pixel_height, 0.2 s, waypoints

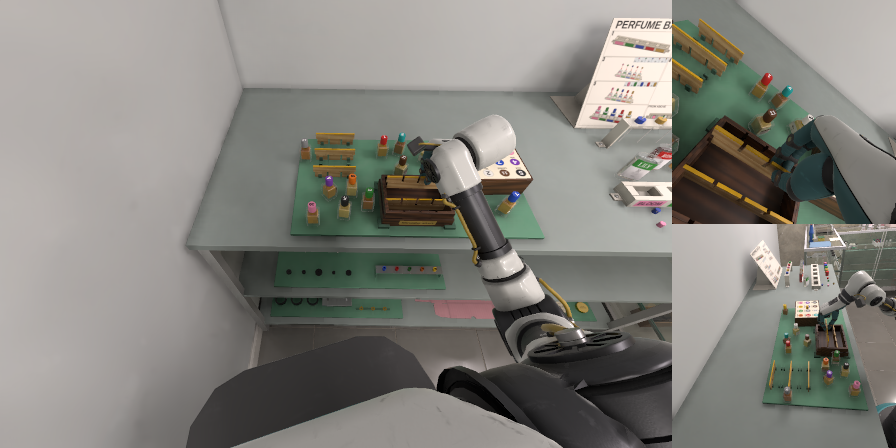R 224 487 477, -2 100 3, 1 -3 100, 0, tips 15 39 124, 24 54 126, 7 54 125, -10 42 58, -22 41 52. Base. Camera 579, 1 82 57, 100 -1 0

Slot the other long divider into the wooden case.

R425177091t501509497i499496498m500496498r500500501l501499500 B500500500
